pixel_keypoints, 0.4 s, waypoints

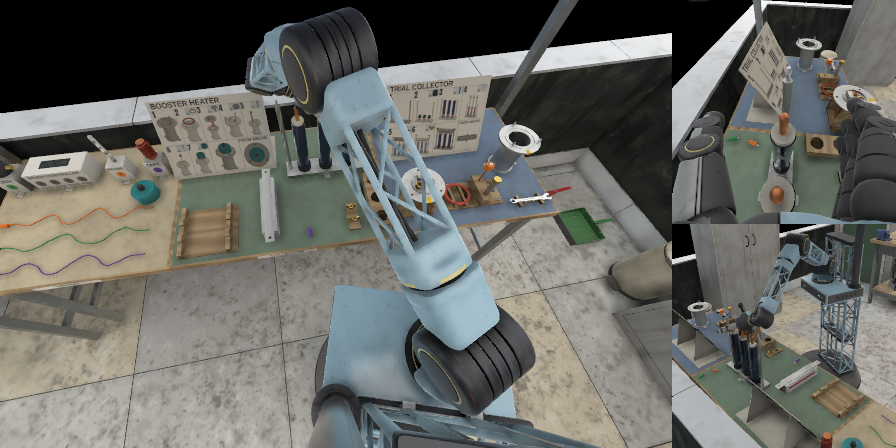R 26 -405 922, 86 5 50, 21 87 -45, 152, tips 0 -93 176, 30 90 178, 0 90 179, -30 90 178. Camera 1687, 0 -47 -88

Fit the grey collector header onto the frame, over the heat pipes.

R459294401492291407491354449t500516499i500484499m500484499r500484499
